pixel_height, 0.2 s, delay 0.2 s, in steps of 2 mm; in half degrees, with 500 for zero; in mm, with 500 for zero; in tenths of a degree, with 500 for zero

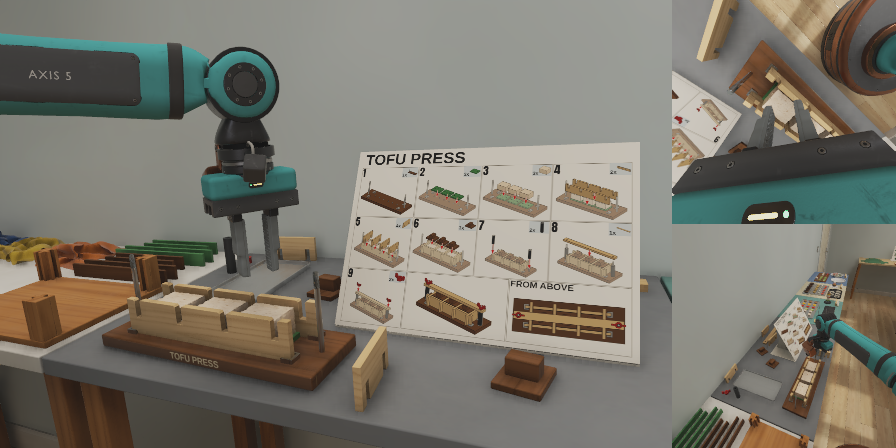R -115 184 623, -1 100 0, -88 0 -48, 28. Base. Camera 1185, -2 22 98, 100 7 0

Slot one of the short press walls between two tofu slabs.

R332265502500570500500 B500500500
